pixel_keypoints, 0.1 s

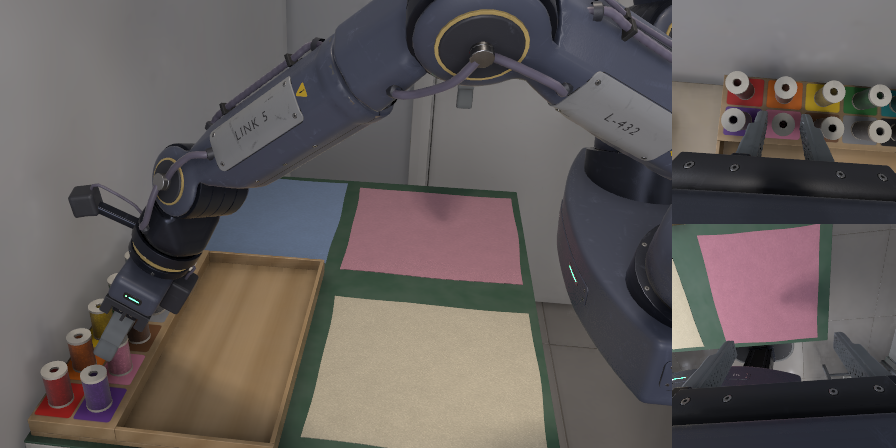R 181 -198 1038, 0 86 50, 13 -50 86, 110. L -237 118 787, -50 71 49, 14 -49 86, 36. Base. Camera 570, 1 -86 -50

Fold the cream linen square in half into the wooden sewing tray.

R634168497628320497623273498 L326519479294614483272662482 B500500500
